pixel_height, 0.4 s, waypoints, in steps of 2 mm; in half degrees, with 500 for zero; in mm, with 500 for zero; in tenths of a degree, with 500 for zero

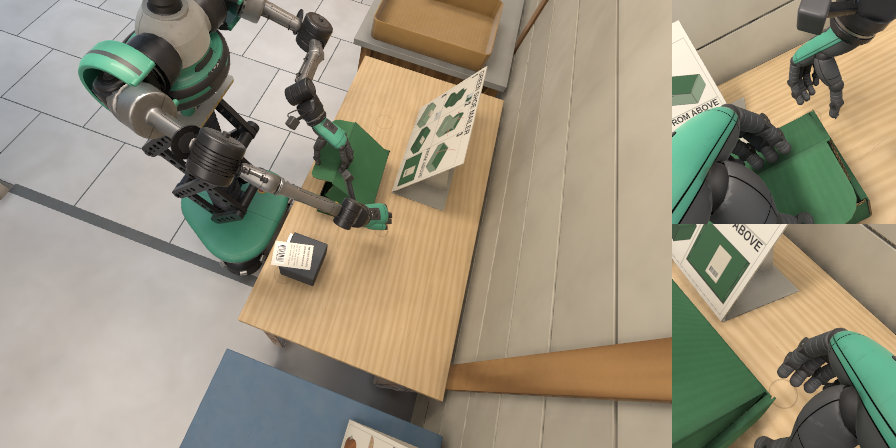R 174 940 467, -8 95 29, 98 3 17, 56, tips 15 11 125, 21 83 125, 4 82 126, -12 83 121, -27 85 109. L 50 848 584, -3 96 -26, -95 6 31, 56, tips 15 -11 125, 21 -82 125, 5 -82 125, -13 -83 122, -27 -85 109. Base. Camera 1840, 7 91 42, 100 -8 0

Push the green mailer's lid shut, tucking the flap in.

R368215448497495503501t500500500i499500501m500500500l500500500 L329164496500500500499t500500500i500499500m499500501r500500500l500501500 B500500500
